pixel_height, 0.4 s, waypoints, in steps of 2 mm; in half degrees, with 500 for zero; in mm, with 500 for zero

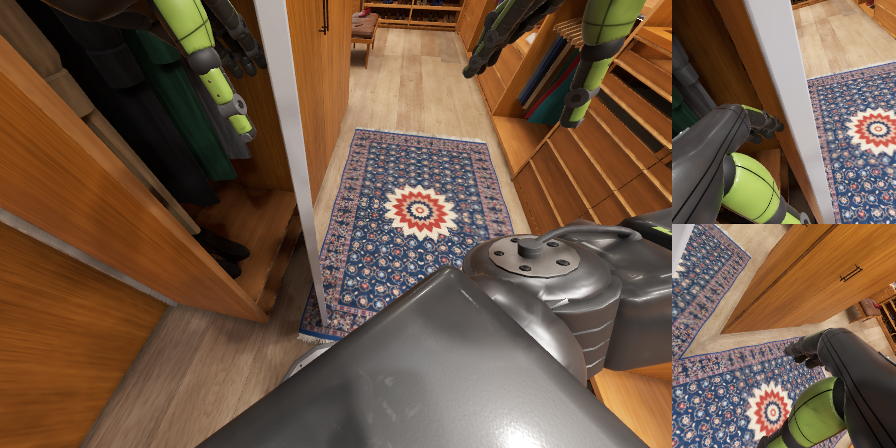R 194 106 257, 8 99 10, -48 -5 87, 96, tips 15 -12 123, 21 106 124, 4 106 125, -13 107 122, -28 104 102. L -90 106 251, 37 92 16, 10 13 -99, 96, tips 15 12 123, 22 -105 124, 4 -106 125, -13 -107 122, -28 -104 102. Camera 1337, 0 81 59, 100 0 0

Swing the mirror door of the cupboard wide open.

R518086616 L300083616499512502500t500500500i500499500m500500500
